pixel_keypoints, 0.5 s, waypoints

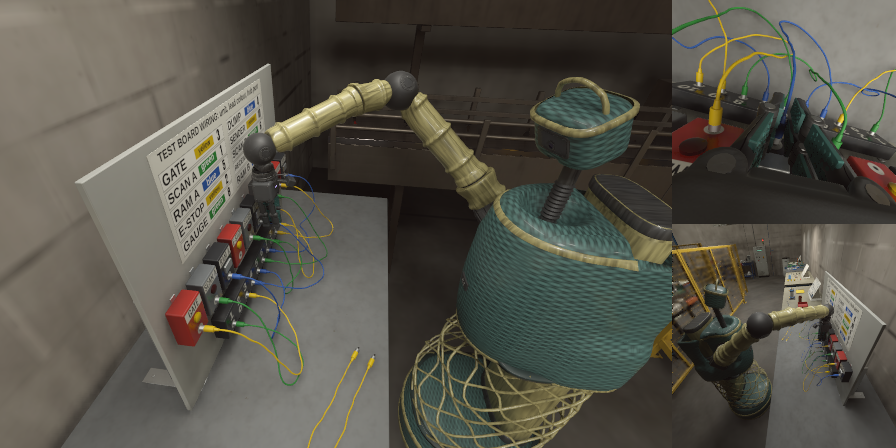R -198 -13 1013, 3 81 58, -12 58 -81, 12. Base. Camera 831, 2 -81 -58

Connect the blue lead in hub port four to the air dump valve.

R427441501433489496431495506 B500500500
